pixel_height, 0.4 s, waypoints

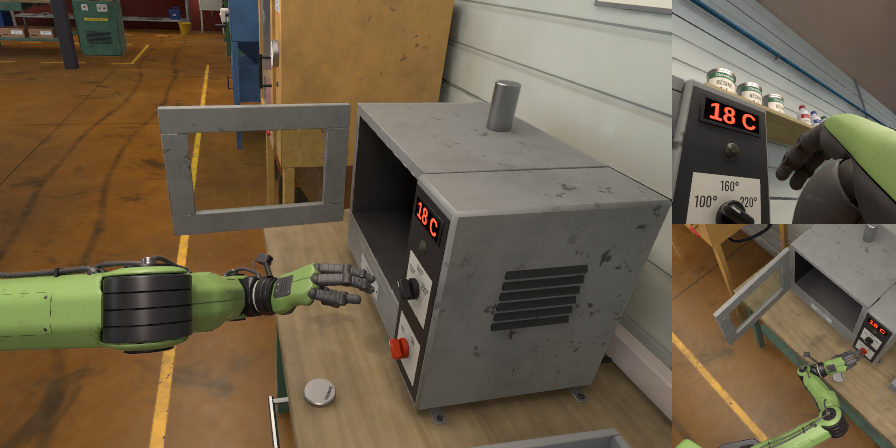R 61 455 605, 98 21 1, 18 -83 -53, 58, tips 15 11 124, 24 83 125, 6 83 125, -10 40 66. Camera 684, 3 48 88, 100 -5 0

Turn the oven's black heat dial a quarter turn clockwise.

R363291228500500500484t500509500i500490500m500490500r500500499
